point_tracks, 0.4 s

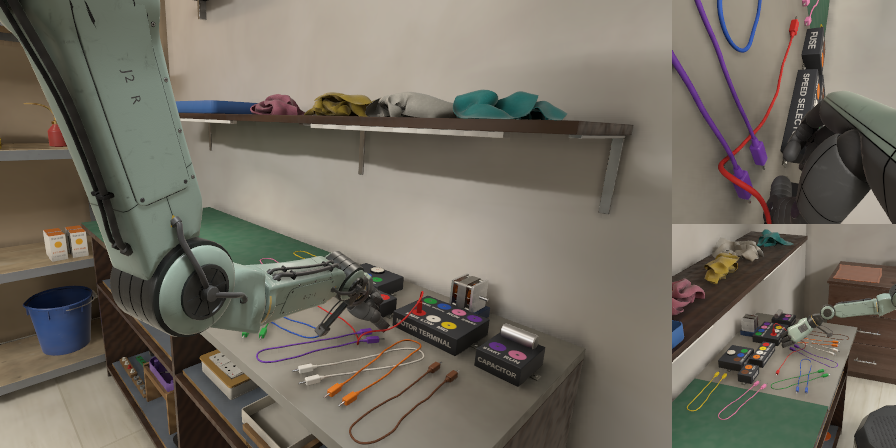R 100 223 930, 65 64 42, -35 -24 91, 10, tips 22 36 129, 24 77 130, 8 52 90, -13 48 80. Base. Camera 468, 3 -97 -25
0: (345.2, 290.5, 0.880)
1: (381.4, 323.1, 0.916)
2: (375.6, 317.1, 0.943)
3: (0.022, 0.036, 0.129)
4: (0.024, 0.077, 0.130)
5: (0.008, 0.052, 0.090)
6: (-0.013, 0.048, 0.080)
base: (0.000, 0.000, 0.000)

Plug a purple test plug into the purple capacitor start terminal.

0: (345.4, 293.7, 0.881)
1: (381.6, 326.2, 0.917)
2: (375.9, 320.2, 0.944)
3: (0.023, 0.035, 0.129)
4: (0.024, 0.077, 0.131)
5: (0.008, 0.053, 0.089)
